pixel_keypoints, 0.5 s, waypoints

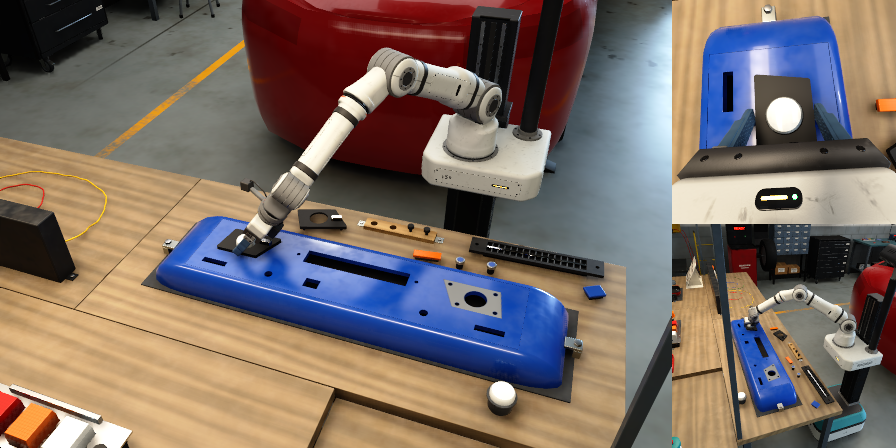R -225 39 1522, -54 51 67, 36 -58 73, 81. Base. Camera 1060, -2 -79 -62

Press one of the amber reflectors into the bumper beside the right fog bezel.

R433477494399534491420494498 B500500500
